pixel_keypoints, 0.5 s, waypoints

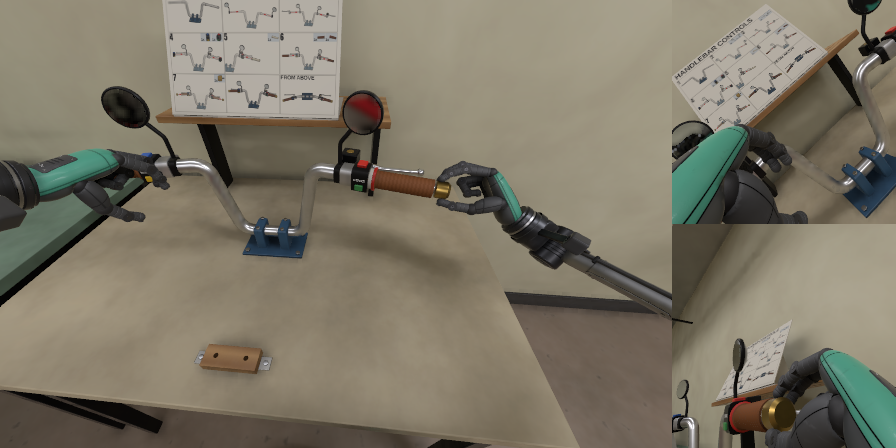R 212 -68 477, -97 -4 26, 2 -100 -7, 29, tips 12 22 125, 23 66 125, 5 66 125, -10 42 56, -22 42 51. L -328 -44 428, 19 37 91, -34 89 -29, 51, tips 15 -14 125, 24 -79 126, 6 -80 125, -10 -40 66, -21 -40 60. Base. Head 3 34. Camera 525, -1 -75 -66

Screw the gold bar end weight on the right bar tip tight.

R681448462605466534609424448t502493499i500510500m501511500r500499503l500499503 L230397498301485500322437496t500500500i500500500m500499500r500500500l500500500 B500500500
